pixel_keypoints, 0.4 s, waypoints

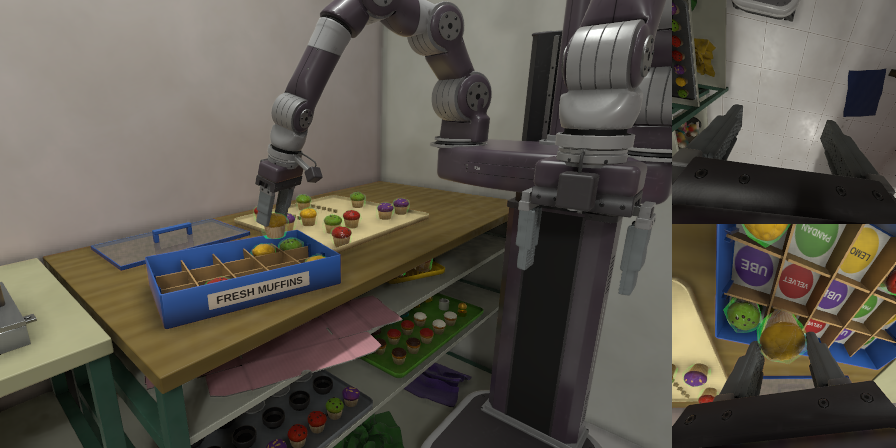R -137 -18 883, -24 88 42, -50 26 -83, 51. L 272 51 469, 2 96 28, 72 18 -67, 94. Base. Camera 358, -2 -96 -28

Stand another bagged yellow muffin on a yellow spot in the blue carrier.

R425438343426518355403534351 L751408499794586499684547499 B500500500
